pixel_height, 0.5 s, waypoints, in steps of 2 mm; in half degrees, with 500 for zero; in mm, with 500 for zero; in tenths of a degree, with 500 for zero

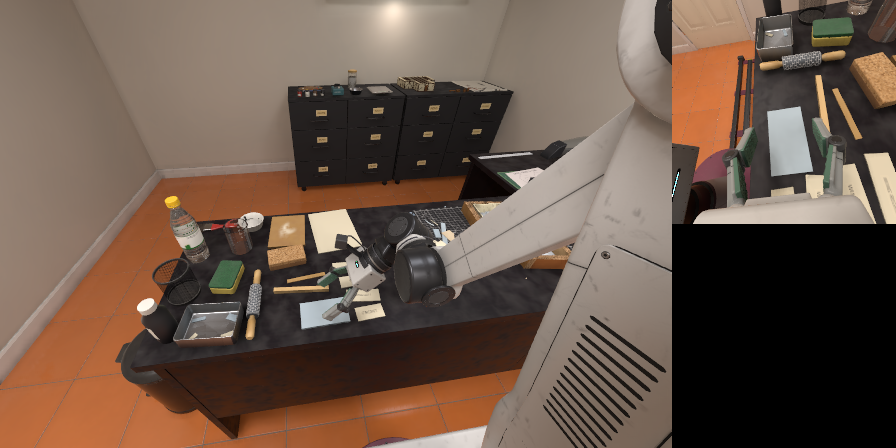R -25 525 355, -70 71 -12, -17 0 98, 80. Base. Camera 1338, 0 64 77, 100 0 0

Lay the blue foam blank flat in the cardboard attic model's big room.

R322308383500500500500
